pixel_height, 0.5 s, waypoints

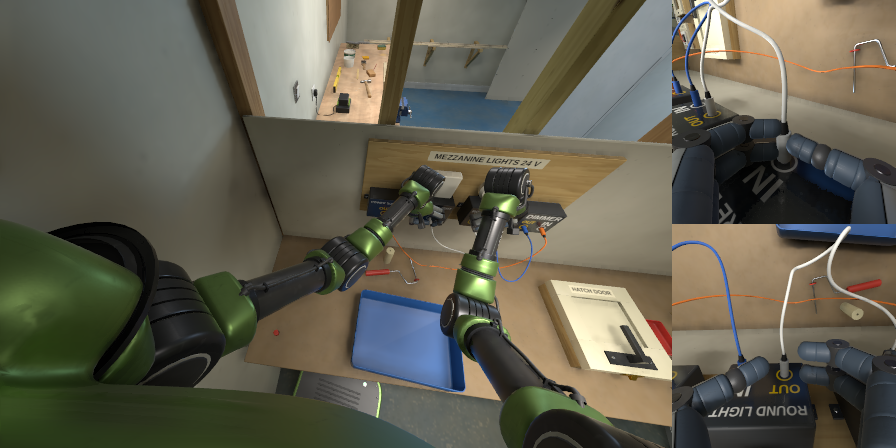R 488 608 418, 1 100 9, -100 0 5, 24, tips 0 -21 130, 12 20 130, -12 20 130. L 351 667 481, 64 77 -3, -75 64 18, 4, tips 0 11 126, 12 -10 130, -12 -10 130. Base. Camera 1022, 0 81 58, 100 0 0

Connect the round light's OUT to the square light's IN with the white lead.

R483227412500500500499t500500500m500501500 L430222355499503500496t500485489i500515491m500516490
